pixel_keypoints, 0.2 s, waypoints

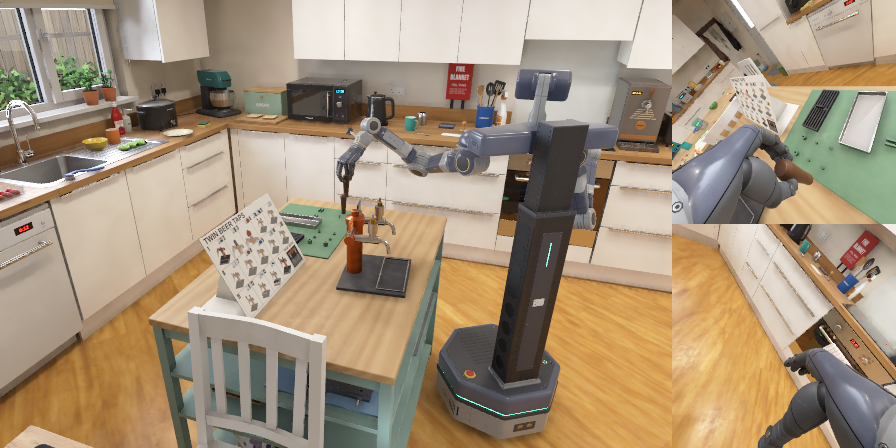R 1070 -165 2180, 0 91 42, -21 -41 89, 96, tips 15 -12 123, 21 106 124, 4 106 125, -13 107 122, -28 104 102. L 42 -189 1903, 0 91 42, 79 -26 56, 22, tips 15 -27 125, 24 -64 126, 6 -64 125, -10 -42 56, -22 -42 51. Base. Camera 877, 0 -91 -42

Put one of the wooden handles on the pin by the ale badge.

R727411500 L511382471514423470509425474t501481495i499509497m499509496r499500500l501500500 B500500500
